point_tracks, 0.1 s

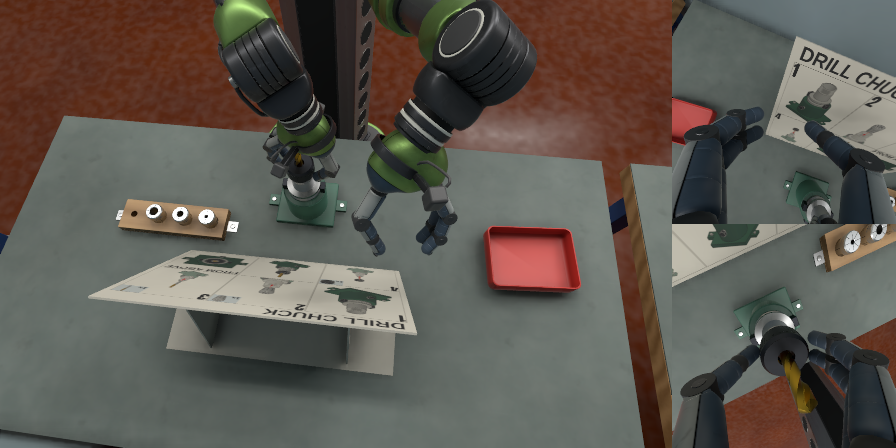R -63 -102 696, -17 29 94, -89 -45 -2, 53, tips 0 -36 146, 12 34 147, -12 35 147. L 87 23 516, 6 79 61, -99 14 -8, 44, tips 0 32 145, 12 -30 147, -12 -30 147. Base. Camera 762, -3 -38 -93
0: (305.8, 130.2, 0.582)
1: (317.6, 174.2, 0.696)
2: (280.5, 155.4, 0.695)
3: (0.000, -0.036, 0.146)
4: (0.012, 0.034, 0.147)
5: (-0.012, 0.035, 0.147)
10: (406.4, 158.5, 0.443)
11: (377.4, 244.1, 0.513)
12: (425.6, 237.2, 0.518)
13: (0.000, 0.032, 0.145)
14: (0.012, -0.030, 0.147)
15: (-0.012, -0.030, 0.147)
base: (0.000, 0.000, 0.000)

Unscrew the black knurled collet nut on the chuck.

0: (300.2, 135.8, 0.579)
1: (311.6, 181.5, 0.691)
2: (288.0, 149.0, 0.700)
10: (406.4, 158.5, 0.443)
11: (377.2, 244.1, 0.513)
12: (425.7, 237.2, 0.518)
